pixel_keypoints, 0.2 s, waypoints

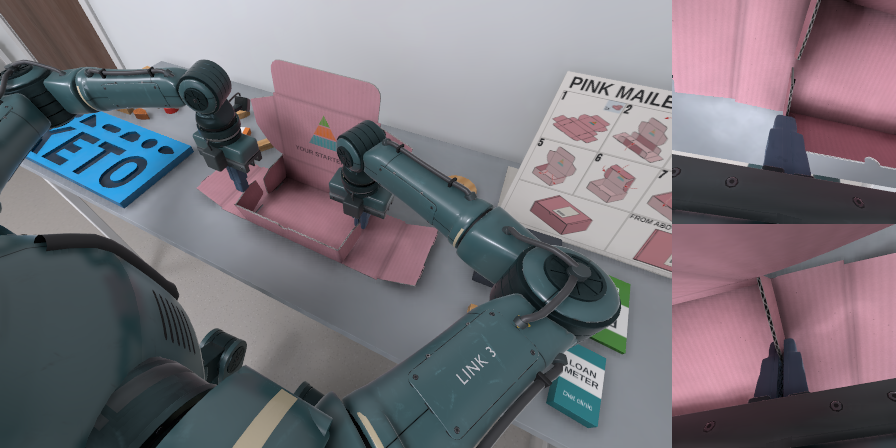R 53 -6 634, 7 53 84, 88 36 -30, 2. L -195 -82 627, 1 60 80, 88 37 -29, 0. Base. Camera 1303, -1 -61 -80

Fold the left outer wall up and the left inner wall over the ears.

R524441509520494505528498508 L398364538418437530409431533 B500500500
